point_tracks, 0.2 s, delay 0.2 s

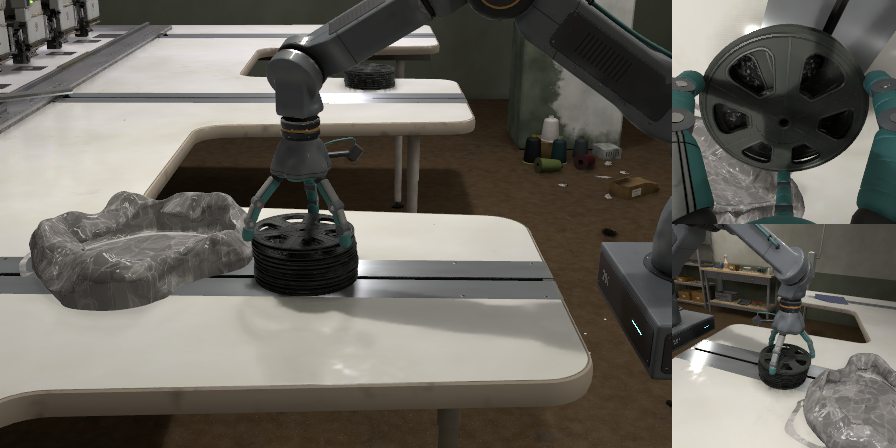R -53 7 1374, 0 94 34, -18 33 -93, 142, tips 0 -87 143, 76 43 143, -76 43 143. Camera 552, -1 -94 -34
0: (299.9, 153.9, 1.333)
1: (311.7, 211.0, 1.449)
2: (289.5, 246.0, 1.299)
3: (0.000, -0.087, 0.143)
4: (0.076, 0.043, 0.143)
5: (-0.076, 0.043, 0.143)

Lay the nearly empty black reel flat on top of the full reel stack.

0: (300.7, 158.8, 1.335)
1: (312.4, 215.4, 1.450)
2: (290.4, 250.9, 1.300)
3: (0.000, -0.072, 0.148)
4: (0.054, 0.031, 0.150)
5: (-0.053, 0.031, 0.150)
